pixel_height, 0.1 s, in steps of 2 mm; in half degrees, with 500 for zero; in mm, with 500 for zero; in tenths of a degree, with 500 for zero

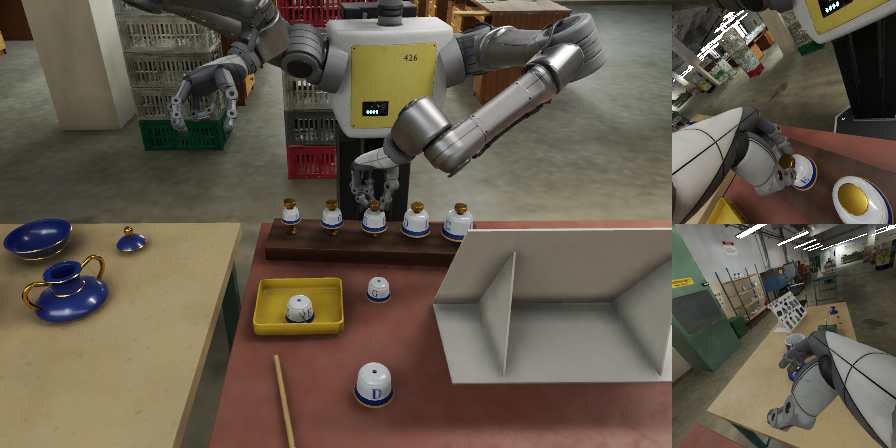R -236 323 860, 4 65 -76, -100 0 -5, 63, tips 12 11 134, 26 90 135, 7 91 135, -11 44 71. L 77 525 931, 0 100 0, 75 0 -66, 17, tips 16 -33 133, 26 -66 135, 6 -66 135, -11 -44 68. Base. Camera 1505, 0 53 85, 100 1 0

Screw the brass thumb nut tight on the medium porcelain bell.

R204123591500500500501t500500500i500500500r500500500 L374201490500554500485t502475491i497514495m500514494r500500497 B500500500
